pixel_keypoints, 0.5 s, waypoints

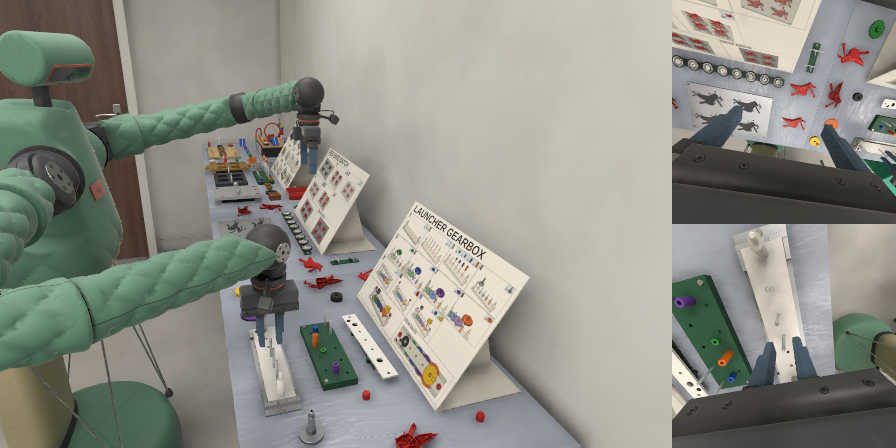R -136 236 886, -3 93 36, -95 9 -29, 24. L -84 -177 1289, -3 93 37, 28 36 -89, 110. Base. Camera 613, 3 -93 -37

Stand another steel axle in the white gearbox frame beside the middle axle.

R463556521473629519453634520 L472351500476419500467403500 B500500500
